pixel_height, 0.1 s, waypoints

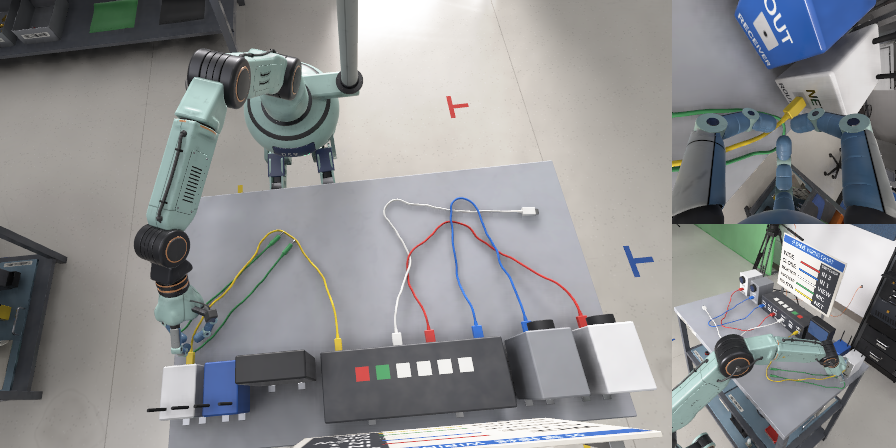R -377 897 105, -2 78 -62, -83 -36 -43, 19, tips 0 -18 133, 15 8 132, -15 9 132. Base. Camera 948, -6 92 39, 100 7 0

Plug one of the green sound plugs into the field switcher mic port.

R188340058501493500504t500498500i502502500m498501500 B500500500
